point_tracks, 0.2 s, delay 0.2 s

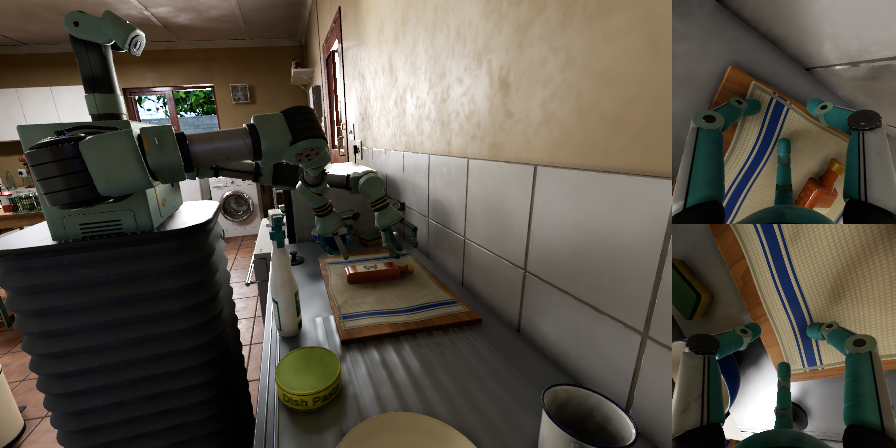R 19 82 1011, 36 79 50, -65 60 -47, 59, tips 0 -38 146, 32 19 146, -33 19 147. L 220 80 1023, 48 87 11, 82 -40 -40, 60, tips 0 38 147, 33 -19 147, -33 -19 147. Base. Camera 407, -7 -96 -27
0: (327.2, 218.8, 0.950)
1: (348.7, 240.7, 1.029)
2: (332.9, 256.4, 0.992)
3: (0.000, -0.038, 0.146)
4: (0.032, 0.019, 0.146)
5: (-0.033, 0.019, 0.147)
10: (385.5, 215.3, 1.010)
11: (413.7, 242.9, 1.007)
12: (391.4, 252.0, 1.039)
13: (0.000, 0.038, 0.147)
14: (0.033, -0.019, 0.147)
15: (-0.033, -0.019, 0.147)
base: (0.000, 0.000, 0.000)

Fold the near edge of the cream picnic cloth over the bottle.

0: (327.6, 225.7, 0.955)
1: (349.0, 246.9, 1.034)
2: (333.3, 262.8, 0.997)
4: (0.032, 0.019, 0.147)
10: (385.5, 216.8, 1.011)
11: (413.7, 244.4, 1.008)
12: (391.4, 253.4, 1.040)
14: (0.032, -0.019, 0.147)
